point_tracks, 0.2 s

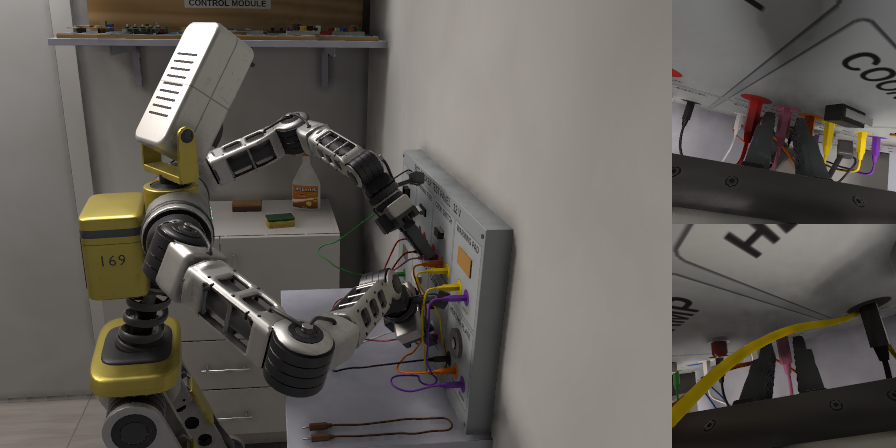R 186 222 1199, 52 52 68, 9 76 -65, 20. L 181 58 1193, 59 81 -3, 10 -11 -99, 20. Base. Camera 685, 1 -95 -32
0: (401.2, 308.0, 1.117)
1: (425.8, 324.8, 1.212)
2: (429.6, 342.4, 1.186)
10: (389.9, 203.4, 1.197)
11: (428.0, 251.2, 1.173)
12: (423.1, 252.4, 1.213)
base: (0.000, 0.000, 0.000)

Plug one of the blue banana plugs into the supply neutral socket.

0: (397.1, 306.3, 1.110)
1: (421.9, 322.1, 1.207)
2: (426.2, 342.4, 1.177)
10: (385.1, 200.0, 1.197)
11: (424.1, 247.2, 1.171)
12: (418.5, 248.7, 1.217)
